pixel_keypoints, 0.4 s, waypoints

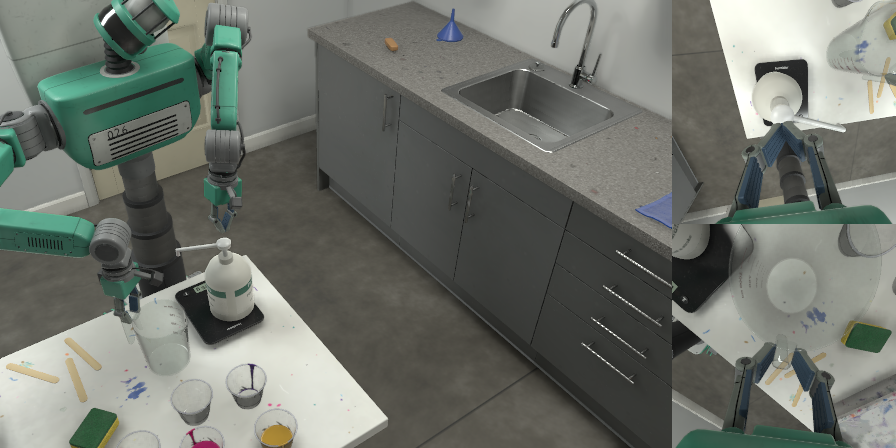R -470 204 1465, -1 78 63, -29 60 -75, 23. L -271 7 1535, -10 82 56, -75 31 -59, 0. Base. Camera 2040, 1 -78 -63

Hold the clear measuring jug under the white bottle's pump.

R292531546303584538300592550 B500500500
